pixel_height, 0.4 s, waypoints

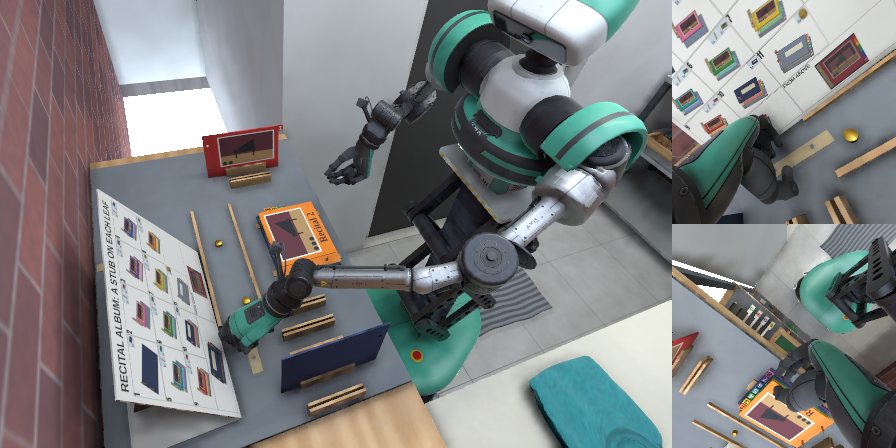R 68 755 857, -81 47 -34, 42 88 22, 11, tips 15 34 124, 23 61 125, 6 60 125, -10 41 65, -22 39 59. L -96 836 410, 1 100 0, 93 -1 37, 19, tips 17 -23 106, 17 -70 108, 6 -44 74, -10 -40 66, -22 -38 59. Base. Camera 868, 8 74 67, 99 -11 0

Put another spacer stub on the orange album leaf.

R330174113500500500499t500500500i500499500m500501500r500500500l501500499 L249342005500500500501t500500500i500500500m500500501r500500500l500500500 B500500499
